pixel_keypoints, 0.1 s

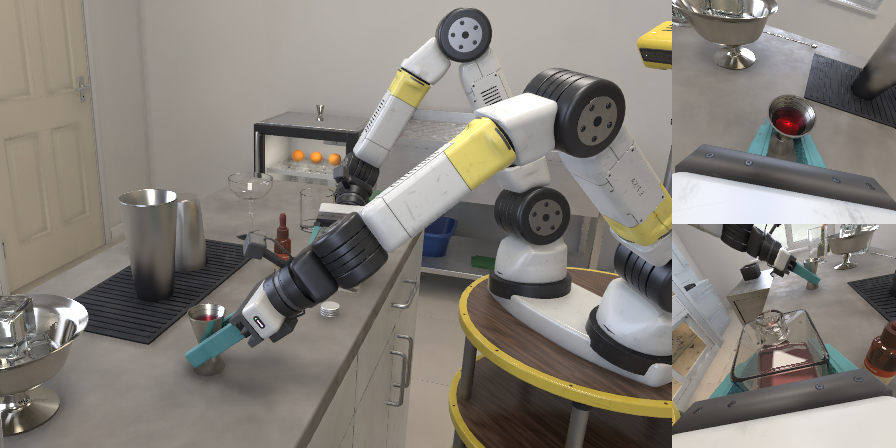R 2 78 1112, -17 70 -69, -99 -9 15, 88. L -185 173 844, -77 54 34, 18 -32 93, 32. Camera 476, 4 -94 -33

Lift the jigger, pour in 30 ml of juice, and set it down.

R510494500526566501475558499 L431620499378662515356707482
